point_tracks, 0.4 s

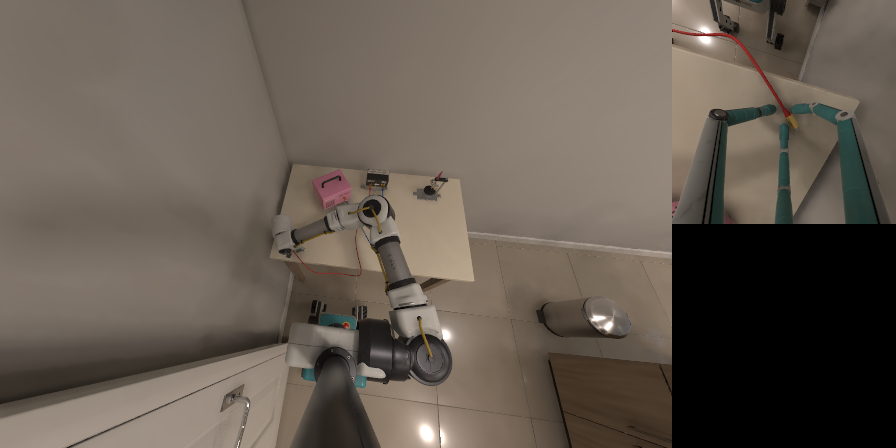R -212 126 1117, -2 41 91, -93 -33 13, 28, tips 0 -20 200, 18 10 200, -18 11 200. Camera 1079, 0 -43 -90
0: (288.5, 240.3, 1.008)
1: (296.9, 250.0, 1.114)
2: (288.1, 246.7, 1.120)
3: (0.000, -0.020, 0.200)
4: (0.018, 0.010, 0.200)
5: (-0.018, 0.011, 0.200)

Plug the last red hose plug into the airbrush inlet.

0: (288.8, 240.9, 1.014)
1: (295.8, 250.0, 1.122)
2: (289.7, 247.7, 1.126)
3: (0.000, -0.013, 0.200)
4: (0.010, 0.006, 0.200)
5: (-0.010, 0.006, 0.200)
